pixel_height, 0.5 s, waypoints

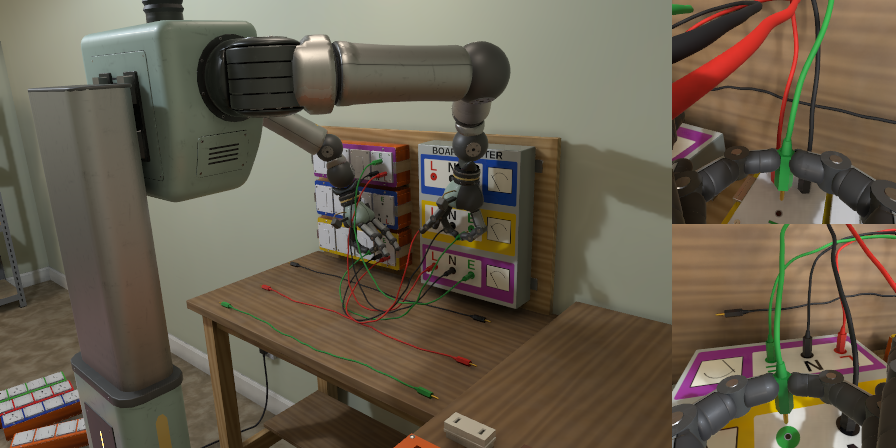R 267 424 1278, -7 98 18, -74 -17 65, 5, tips 0 -13 129, 23 88 141, 0 10 131, -23 80 144. L 65 517 1472, 30 94 -17, -64 33 69, 5, tips 0 13 129, 23 -81 143, 0 -10 131, -23 -81 144. Base. Camera 626, -2 28 96, 100 6 0

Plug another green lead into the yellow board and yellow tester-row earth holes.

R459236204500500500495t500522483i500502499m500467469r500499501 L371252110500500500495t500479483i500503501m500532470r500503501 B500500500
